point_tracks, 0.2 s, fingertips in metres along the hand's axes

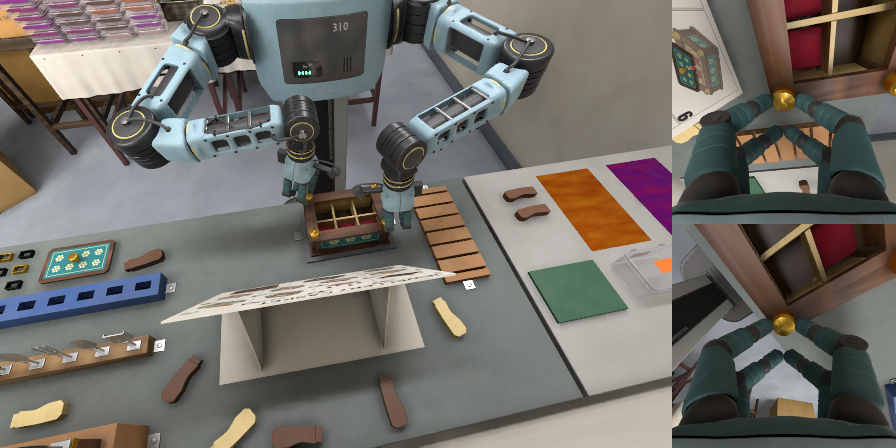R -86 -77 779, -8 54 84, -34 77 -53, 20, tips 18 -18 130, 19 18 131, -19 7 127, -19 -8 127. L 136 -9 731, 10 56 82, -1 -82 57, 20, tips 19 18 131, 19 -18 131, -19 -8 127, -19 8 127. Base. Camera 691, -1 -57 -82
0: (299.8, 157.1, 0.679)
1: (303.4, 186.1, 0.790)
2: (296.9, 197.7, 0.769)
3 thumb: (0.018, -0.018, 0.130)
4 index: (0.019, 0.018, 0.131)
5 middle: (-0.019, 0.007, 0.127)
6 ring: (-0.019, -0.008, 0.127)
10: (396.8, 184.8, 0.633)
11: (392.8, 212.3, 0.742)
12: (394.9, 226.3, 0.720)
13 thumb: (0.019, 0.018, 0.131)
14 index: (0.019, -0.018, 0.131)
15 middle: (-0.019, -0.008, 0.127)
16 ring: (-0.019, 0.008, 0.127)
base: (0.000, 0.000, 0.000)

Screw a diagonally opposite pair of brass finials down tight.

0: (301.1, 156.5, 0.681)
1: (307.4, 187.3, 0.788)
2: (298.8, 191.7, 0.780)
3 thumb: (0.018, -0.012, 0.128)
4 index: (0.019, 0.007, 0.127)
10: (396.0, 185.9, 0.631)
11: (395.2, 219.2, 0.731)
12: (390.0, 226.5, 0.719)
13 thumb: (0.019, 0.010, 0.128)
14 index: (0.019, -0.006, 0.127)
16 ring: (-0.019, 0.007, 0.127)
